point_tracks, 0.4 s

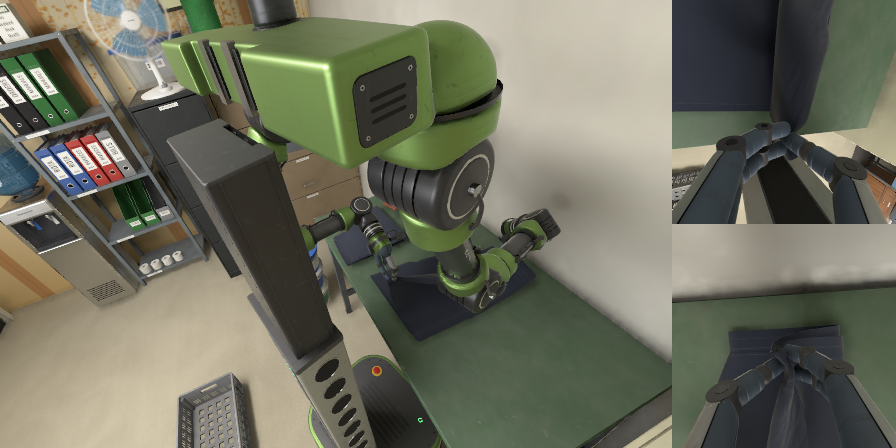R 607 96 1052, 34 60 73, 43 59 -68, 1, tips 0 -7 143, 12 7 147, -12 16 144. L 180 169 983, 36 91 23, 30 12 -95, 0, tips 0 9 143, 12 -2 145, -12 -4 144. Base. Camera 935, -18 -76 -63
0: (514.2, 230.7, 0.964)
1: (508.5, 248.8, 1.059)
2: (513.5, 252.7, 1.045)
3: (0.000, -0.007, 0.143)
4: (0.012, 0.007, 0.147)
5: (-0.012, 0.016, 0.144)
10: (378.9, 242.3, 0.956)
11: (392.5, 276.4, 0.973)
12: (389.5, 274.6, 0.992)
13: (0.000, 0.009, 0.143)
14: (0.012, -0.002, 0.145)
15: (-0.012, -0.004, 0.144)
base: (0.000, 0.000, 0.000)

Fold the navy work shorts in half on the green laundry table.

0: (512.3, 230.4, 0.973)
1: (507.4, 248.8, 1.066)
2: (512.1, 252.5, 1.052)
3: (0.000, 0.015, 0.131)
4: (0.012, -0.017, 0.135)
5: (-0.012, 0.006, 0.139)
10: (378.1, 242.4, 0.968)
11: (391.5, 275.9, 0.987)
12: (388.6, 274.1, 1.006)
13: (0.000, -0.011, 0.132)
14: (0.012, 0.015, 0.135)
15: (-0.012, 0.009, 0.137)
